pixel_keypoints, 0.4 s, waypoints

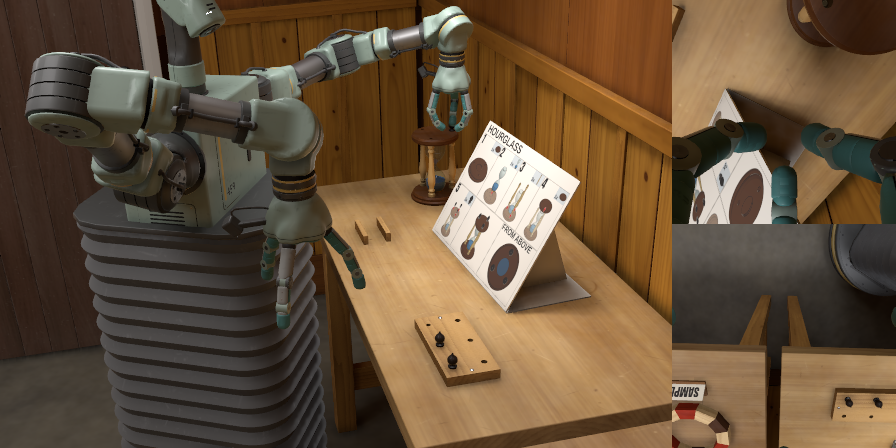R -47 93 1220, 6 91 42, 29 -42 86, 142, tips 0 -82 147, 71 41 147, -71 41 147. L 280 -243 2081, 5 89 46, 28 -45 85, 27, tips 0 21 146, 19 -11 146, -18 -10 146. Base. Camera 1710, -6 -91 -42

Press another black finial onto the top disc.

R460482500 L614328428615397431611410426t500500500i499500500m500500500
